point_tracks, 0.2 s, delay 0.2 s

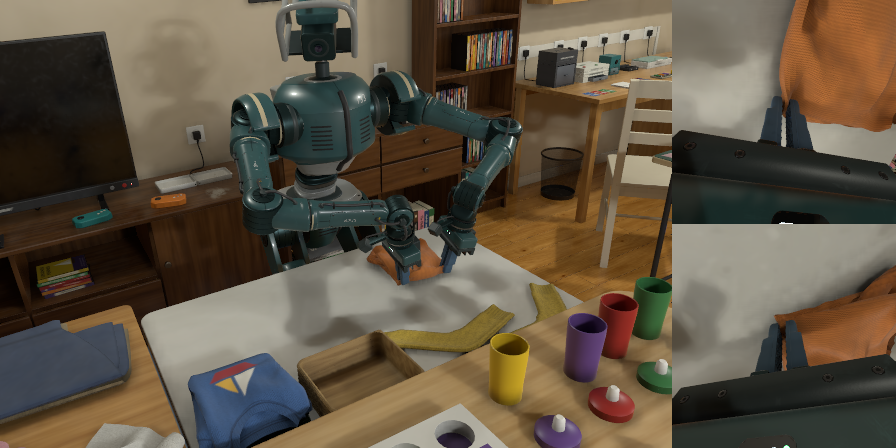R 166 132 1388, 13 76 63, -41 -54 74, 7. L 279 107 1426, -16 84 53, -34 -55 76, 7. Base. Camera 1496, -6 -90 -42
0: (399.3, 240.4, 1.312)
1: (404.8, 279.8, 1.378)
2: (399.4, 273.2, 1.398)
10: (457.7, 225.9, 1.363)
11: (442.2, 262.0, 1.436)
12: (447.5, 268.4, 1.415)
base: (0.000, 0.000, 0.000)

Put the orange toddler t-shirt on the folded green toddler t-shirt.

0: (398.8, 240.2, 1.313)
1: (404.3, 279.8, 1.378)
2: (399.5, 273.9, 1.396)
10: (457.8, 225.8, 1.364)
11: (443.0, 262.6, 1.435)
12: (447.8, 268.4, 1.416)
